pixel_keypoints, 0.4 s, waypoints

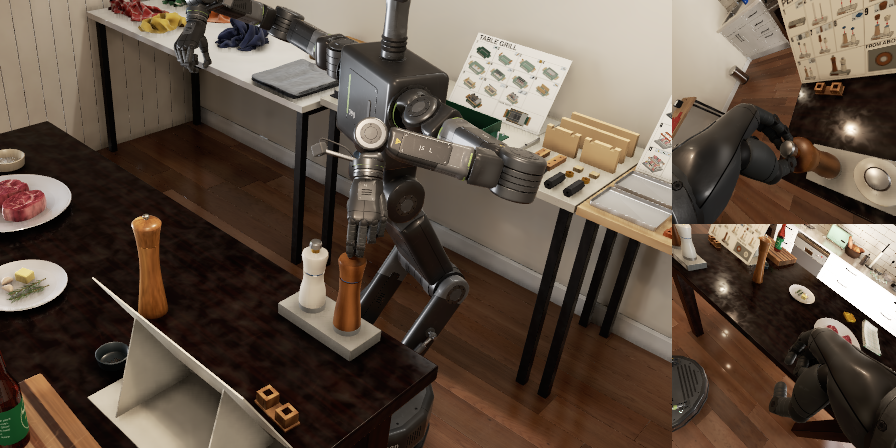R -382 -429 2104, 17 89 42, -41 45 -79, 15, tips 17 26 107, 18 68 107, 6 44 74, -10 40 66, -21 39 60. L 38 45 1497, -7 85 52, 3 -52 85, 17, tips 15 -32 124, 24 -66 125, 6 -62 125, -10 -40 63, -21 -39 57. Base. Camera 1056, 7 -85 -52

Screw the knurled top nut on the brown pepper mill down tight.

R355209500369269502361276498t500500500i500500500m500500500r500500500l500500500 L523456500520529495516537505t502485495i499509497m500507497r500499495l500499496 B500500500
